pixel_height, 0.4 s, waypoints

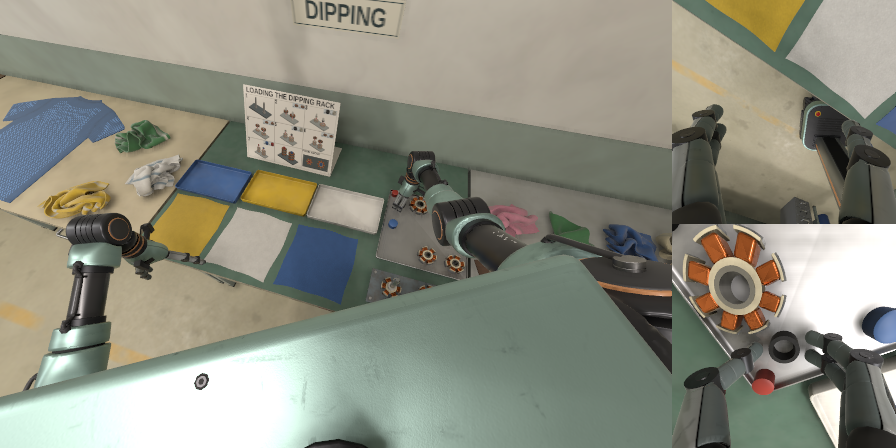R 277 776 528, 0 100 0, -61 0 -79, 46, tips 0 -32 145, 12 31 147, -12 31 147. L -477 640 207, 0 100 0, 97 0 23, 126, tips 0 75 145, 12 -74 147, -12 -74 147. Base. Camera 798, 0 88 48, 100 0 0

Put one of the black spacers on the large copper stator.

R401202021500500500493t500504500i500495500m500495500 L173266158 B500499500
